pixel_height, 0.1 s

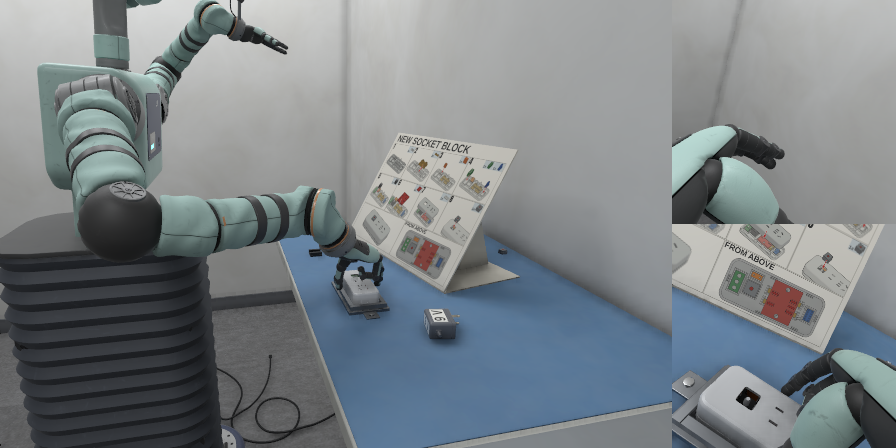R 41 344 797, -8 94 33, 98 0 22, 41, tips 13 2 104, 13 75 105, 6 37 59. L -159 -126 1421, 90 42 -14, -12 -7 -99, 81, tips 13 10 103, 18 -89 104, 3 -89 105. Base. Camera 373, 0 28 96, 100 1 0

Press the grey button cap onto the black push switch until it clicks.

R359276042500500500498t500501500i500499500m500500502 L280045498500500500500 B500500500
